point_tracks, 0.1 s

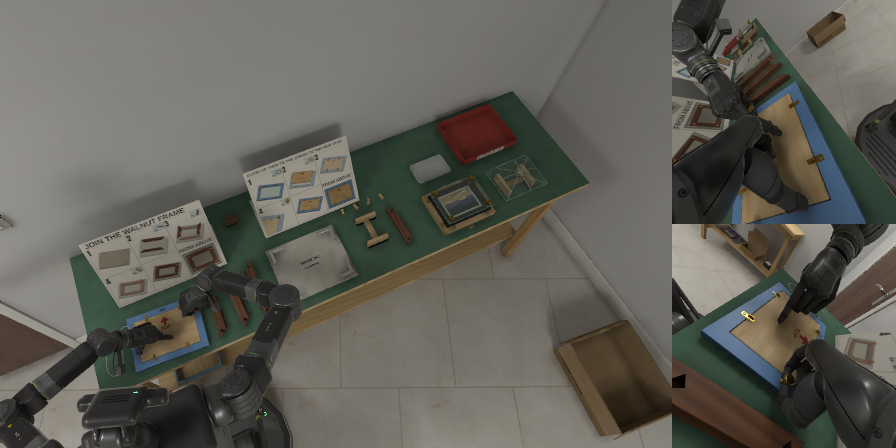R -515 324 1736, 0 46 89, -89 40 -21, 0, tips 14 37 106, 19 54 106, 7 45 62, -10 43 56, -22 42 50. L -638 427 1665, -2 46 89, -88 42 -23, 68, tips 16 10 123, 15 -102 124, 6 -44 74, -10 -40 66, -21 -39 60. Base. Camera 1709, 1 -46 -89
0: (186.8, 300.4, 1.629)
1: (198.3, 309.4, 1.738)
2: (193.1, 311.8, 1.734)
3: (0.014, 0.037, 0.106)
4: (0.019, 0.054, 0.106)
5: (0.007, 0.045, 0.062)
6: (-0.010, 0.043, 0.056)
7: (-0.022, 0.042, 0.050)
10: (143.1, 335.3, 1.558)
11: (142.8, 349.6, 1.655)
12: (166.8, 337.7, 1.675)
13: (0.016, 0.010, 0.123)
14: (0.015, -0.102, 0.124)
15: (0.006, -0.044, 0.074)
16: (-0.010, -0.040, 0.066)
17: (-0.021, -0.039, 0.060)
base: (0.000, 0.000, 0.000)

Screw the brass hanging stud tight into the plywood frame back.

0: (187.2, 300.0, 1.629)
1: (198.8, 309.8, 1.736)
2: (193.4, 310.3, 1.735)
3: (0.020, 0.055, 0.094)
4: (0.022, 0.040, 0.098)
6: (-0.010, 0.042, 0.056)
10: (144.0, 336.6, 1.571)
11: (144.8, 350.4, 1.667)
12: (164.6, 340.5, 1.686)
13: (0.019, 0.009, 0.123)
14: (0.013, -0.091, 0.127)
15: (0.007, -0.044, 0.074)
16: (-0.010, -0.040, 0.067)
